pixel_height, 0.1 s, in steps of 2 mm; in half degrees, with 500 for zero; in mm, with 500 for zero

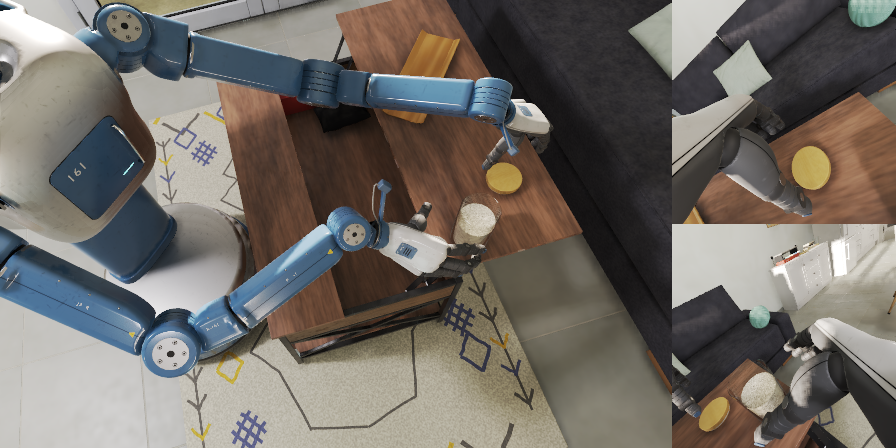R 209 1012 485, 61 57 55, 66 0 -75, 136, tips 21 -16 175, 30 148 177, 6 149 178, -18 150 173, -40 147 146. L 403 1048 718, -1 100 1, -94 -1 -35, 132, tips 21 10 177, 30 -143 178, 6 -143 178, -18 -144 173, -39 -141 149. Camera 1830, -6 89 45, 100 7 0

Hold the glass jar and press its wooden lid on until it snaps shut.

R451229407500501500500t500500500i500500500m500500500r500500500 L512156387500500499501m500501501r500499500l500498500
